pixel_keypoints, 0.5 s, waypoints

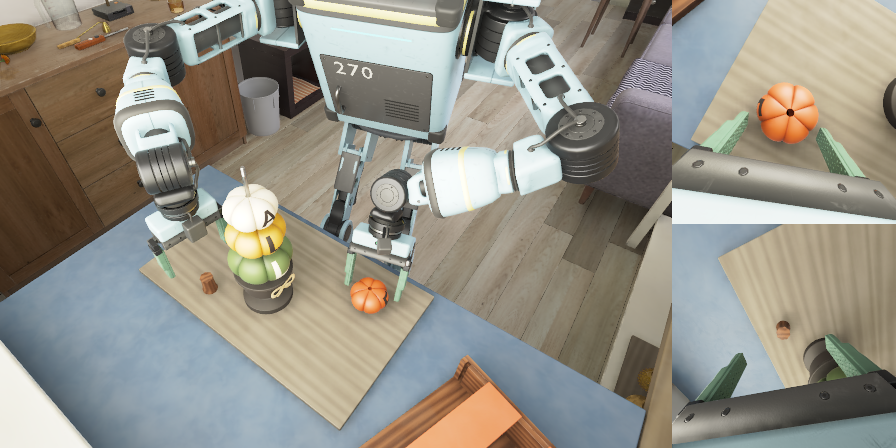R -263 55 821, 1 68 73, 72 -51 47, 110. L 76 126 877, -14 90 40, -92 -27 27, 95. Base. Camera 759, -1 -69 -73

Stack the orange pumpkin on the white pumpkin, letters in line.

R345475500 L546516500509582500562608500
